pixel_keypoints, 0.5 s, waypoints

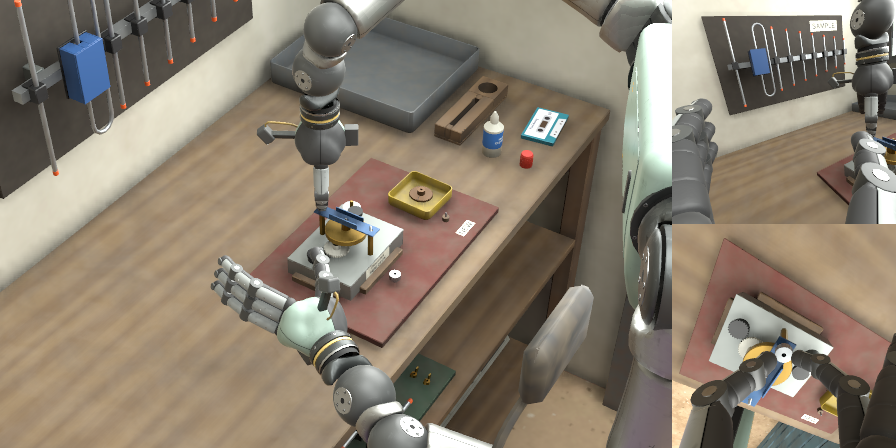R -22 -46 1774, 1 76 65, -1 -65 76, 13, tips 0 -16 144, 23 100 132, 0 15 146, -23 100 132. L -85 58 1502, -51 -66 55, 81 -17 55, 126, tips 0 76 145, 23 -74 147, 0 -74 147, -23 -74 147. Base. Camera 1249, -1 -76 -65

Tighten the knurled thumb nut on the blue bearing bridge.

R484369502488465505482454499t500503500i500503497m500498500r500503497 L481658500 B500500500
